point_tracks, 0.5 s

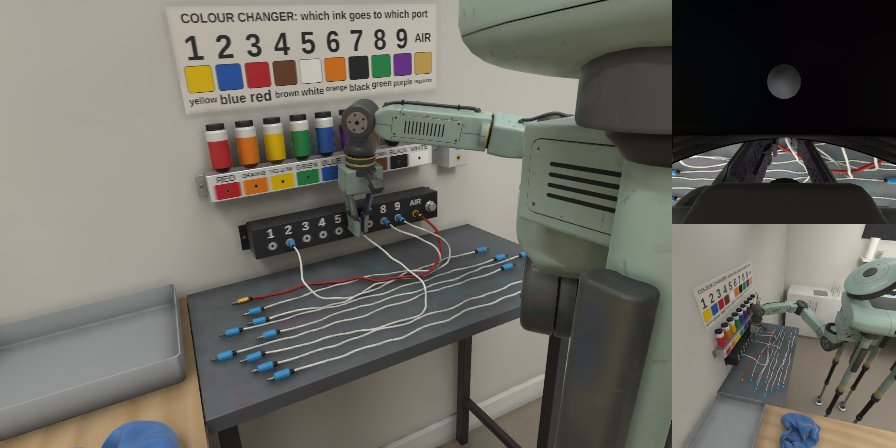R 54 4 909, 1 88 48, 91 -20 35, 12. Base. Camera 416, -8 -94 -33
0: (359.2, 176.2, 0.852)
1: (352.1, 226.3, 0.904)
2: (364.4, 223.5, 0.915)
base: (0.000, 0.000, 0.000)

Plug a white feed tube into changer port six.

0: (359.2, 175.7, 0.851)
1: (349.5, 226.8, 0.899)
2: (366.9, 222.9, 0.915)
